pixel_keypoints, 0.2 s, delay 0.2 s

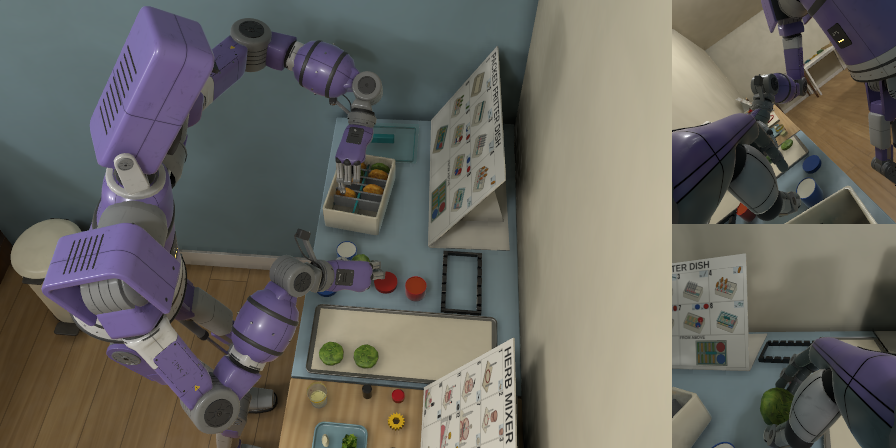R 56 92 1526, 20 -5 98, 97 14 -19, 42, tips 15 16 124, 24 72 125, 6 74 125, -10 42 56. L 23 -93 1597, -3 82 57, 28 -54 79, 16, tips 15 -25 124, 15 -69 126, 7 -43 75, -10 -40 66. Base. Camera 1395, -8 -58 -81

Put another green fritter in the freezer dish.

R491535530496501521517507522t500507499i500497500m500496499r500500500 L510385479507457467504463469t500500500i500500500m500500500r500500500 B500500500
